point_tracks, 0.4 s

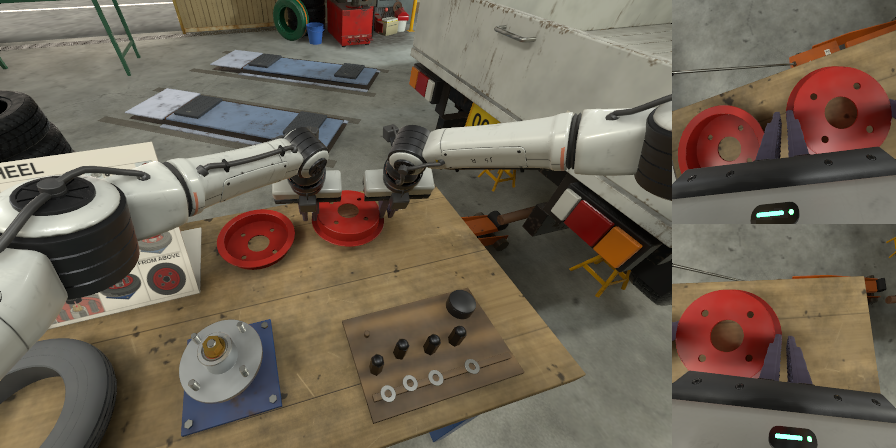R 119 -29 716, 0 34 94, 100 -5 2, 10. L -62 -22 709, -5 34 94, 100 -4 7, 10. Base. Camera 1362, 0 -69 -72
0: (394.1, 188.5, 0.603)
1: (378.5, 211.1, 0.716)
2: (391.1, 210.5, 0.716)
10: (306.9, 191.3, 0.596)
11: (315.4, 213.4, 0.710)
12: (302.5, 213.9, 0.708)
base: (0.000, 0.000, 0.000)

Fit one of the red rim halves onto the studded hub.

0: (383.6, 175.7, 0.525)
1: (366.2, 203.3, 0.638)
2: (381.1, 202.7, 0.639)
10: (291.3, 179.0, 0.519)
11: (305.3, 205.8, 0.633)
12: (290.1, 206.5, 0.632)
